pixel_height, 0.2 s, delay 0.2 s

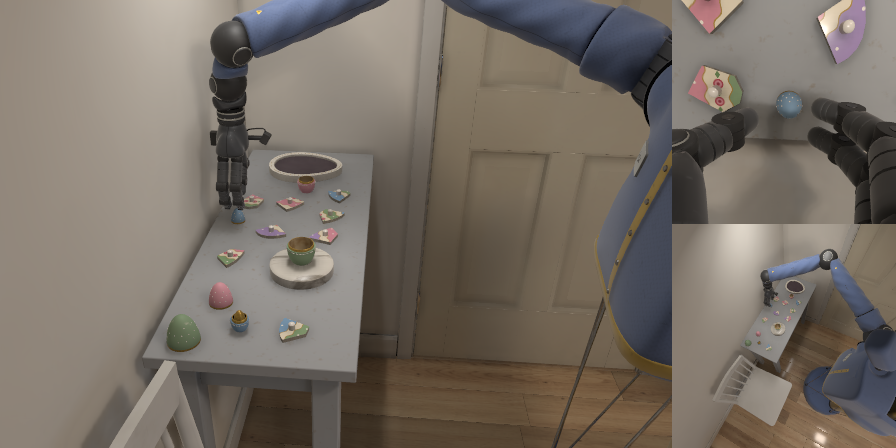R -225 634 1239, 0 100 -1, -9 -1 -100, 48, tips 0 -36 177, 15 35 178, -15 35 178. Base. Camera 701, 0 50 87, 100 -1 0

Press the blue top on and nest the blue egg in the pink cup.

R237208030500500500482t500510500i500491500m500491500 B500500500
